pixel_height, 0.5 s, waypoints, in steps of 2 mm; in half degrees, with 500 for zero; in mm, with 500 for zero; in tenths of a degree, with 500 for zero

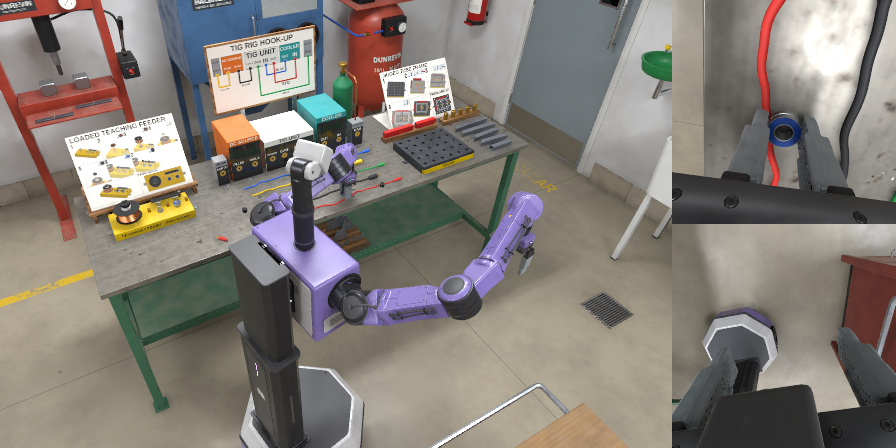R 526 1075 1077, 0 100 0, 62 0 -78, 94. L 48 1332 1738, 0 100 0, -49 0 87, 29. Base. Camera 2197, 0 65 76, 100 0 0

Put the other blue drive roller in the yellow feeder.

R507259561500500500500 L324184456500457500490 B500500500
